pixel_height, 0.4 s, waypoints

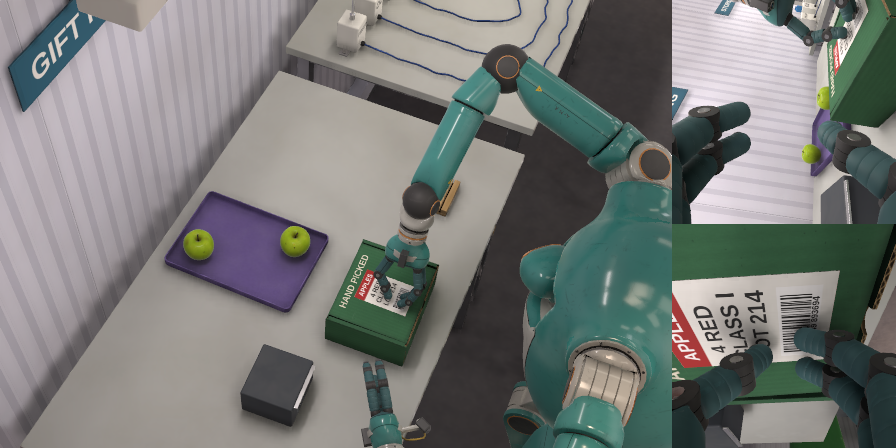R 184 1660 1051, -14 93 -35, 93 0 -37, 14, tips 0 -16 145, 12 15 145, -12 15 147. L 128 1595 831, -15 -3 99, 11 99 5, 45, tips 0 32 146, 12 -30 146, -12 -30 147. Base. Camera 1763, 3 80 60, 100 -4 0

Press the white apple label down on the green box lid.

R395292110500500499502t500498500i500504503m500502500 L373375167500499499501t500500500i500499500m500500500 B500500500
